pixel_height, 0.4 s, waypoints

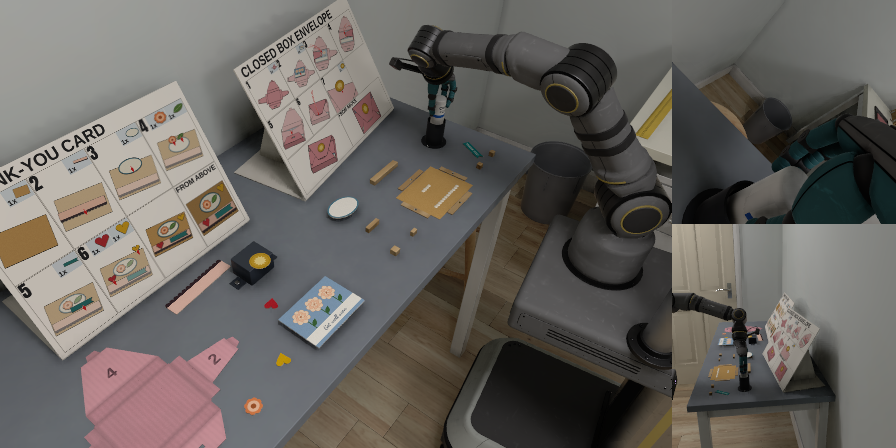R 234 668 1096, 0 100 0, 62 0 78, 39, tips 13 13 105, 18 65 106, 4 65 106. Base. Camera 765, 0 69 73, 100 0 0

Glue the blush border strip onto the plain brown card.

R441083152500500500499t500500500i500500500m500500500 B500500500
